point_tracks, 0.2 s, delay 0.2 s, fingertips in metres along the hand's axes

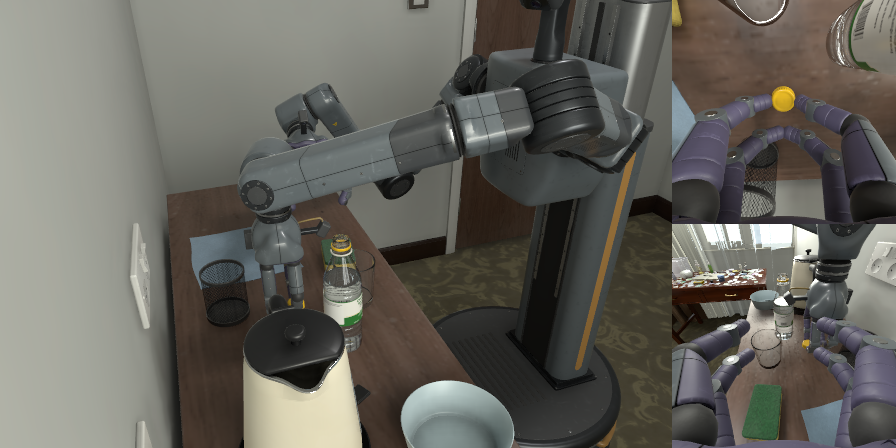R -38 -60 1039, 20 70 -68, -98 13 -16, 84, tips 22 -52 176, 22 51 176, -22 51 176, -22 -52 176. L -97 141 972, 3 87 49, 21 47 -86, 25, tips 22 21 176, 22 -24 176, -22 -7 171, -22 7 171. Camera 640, -3 -87 -49
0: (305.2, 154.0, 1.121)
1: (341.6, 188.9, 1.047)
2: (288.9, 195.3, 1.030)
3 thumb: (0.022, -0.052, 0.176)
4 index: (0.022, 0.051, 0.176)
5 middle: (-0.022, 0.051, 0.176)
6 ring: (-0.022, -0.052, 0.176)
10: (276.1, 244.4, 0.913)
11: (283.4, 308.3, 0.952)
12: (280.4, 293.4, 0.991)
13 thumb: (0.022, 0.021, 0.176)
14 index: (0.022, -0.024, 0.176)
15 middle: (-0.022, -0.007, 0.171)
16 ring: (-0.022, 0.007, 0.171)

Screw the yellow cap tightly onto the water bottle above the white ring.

0: (305.6, 155.0, 1.117)
1: (342.3, 190.1, 1.044)
2: (289.1, 196.5, 1.027)
4 index: (0.022, 0.052, 0.176)
10: (275.2, 234.7, 0.899)
11: (280.2, 297.8, 0.944)
12: (277.9, 287.8, 0.970)
13 thumb: (0.022, 0.004, 0.170)
14 index: (0.022, 0.001, 0.166)
15 middle: (-0.022, 0.001, 0.167)
16 ring: (-0.022, -0.001, 0.167)
